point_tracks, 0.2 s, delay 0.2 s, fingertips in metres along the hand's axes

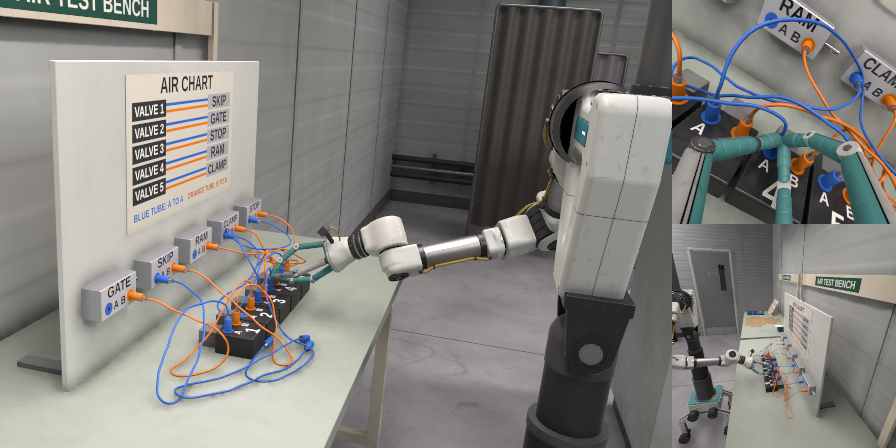R -143 122 1529, -90 33 29, 21 -26 94, 0, tips 0 -9 198, 4 1 201, -3 2 196. Base. Camera 607, 7 -96 -26
0: (319.7, 258.4, 1.494)
1: (273.6, 275.7, 1.519)
2: (276.1, 272.9, 1.538)
3 thumb: (0.000, -0.009, 0.198)
4 index: (0.004, 0.001, 0.201)
5 middle: (-0.003, 0.002, 0.196)
base: (0.000, 0.000, 0.000)

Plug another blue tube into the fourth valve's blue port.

0: (319.7, 258.4, 1.494)
1: (273.2, 276.9, 1.515)
2: (277.1, 272.5, 1.544)
3 thumb: (0.000, 0.003, 0.193)
4 index: (-0.020, -0.011, 0.189)
5 middle: (0.010, -0.006, 0.191)
